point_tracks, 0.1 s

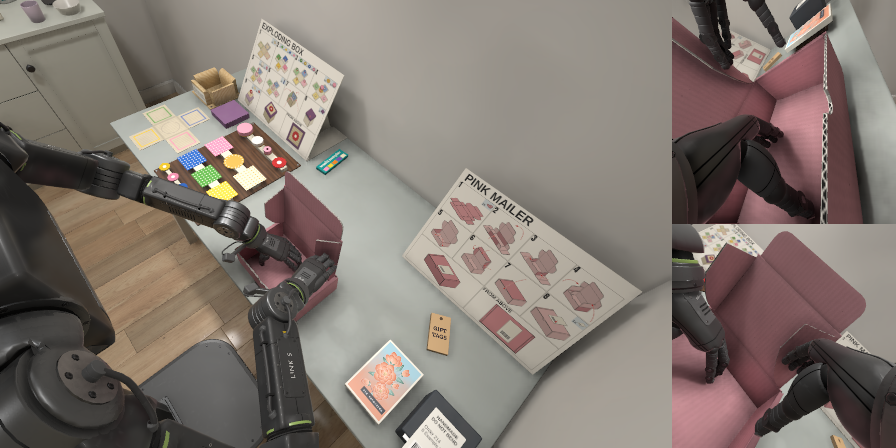R -54 123 812, 12 30 95, 51 -84 20, 74, tips 13 -4 105, 19 82 106, 4 82 106, -11 83 102, -23 82 89. L -153 114 939, -2 56 83, -99 -15 8, 81, tips 13 9 103, 18 -89 104, 3 -91 105, -10 -90 102, -23 -88 86. Base. Camera 858, 5 -57 -82
0: (301.0, 266.3, 0.699)
1: (301.5, 293.2, 0.803)
2: (322.3, 258.4, 0.822)
3: (0.013, -0.004, 0.105)
4: (0.019, 0.082, 0.106)
5: (0.004, 0.082, 0.106)
6: (-0.011, 0.083, 0.102)
7: (-0.023, 0.082, 0.089)
10: (272.9, 242.2, 0.840)
11: (260.5, 262.1, 0.943)
12: (296.5, 268.2, 0.935)
13: (0.013, 0.009, 0.103)
14: (0.018, -0.089, 0.104)
15: (0.003, -0.091, 0.105)
16: (-0.010, -0.090, 0.102)
17: (-0.023, -0.088, 0.086)
base: (0.000, 0.000, 0.000)

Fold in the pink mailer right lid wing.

0: (303.5, 252.8, 0.718)
1: (302.4, 281.9, 0.820)
2: (327.7, 250.3, 0.838)
4: (0.020, 0.086, 0.105)
7: (-0.024, 0.083, 0.088)
10: (273.9, 244.3, 0.848)
11: (260.6, 263.8, 0.950)
12: (296.5, 270.1, 0.943)
13: (0.014, 0.006, 0.104)
14: (0.018, -0.090, 0.104)
15: (0.003, -0.093, 0.106)
16: (-0.010, -0.089, 0.102)
17: (-0.023, -0.087, 0.086)
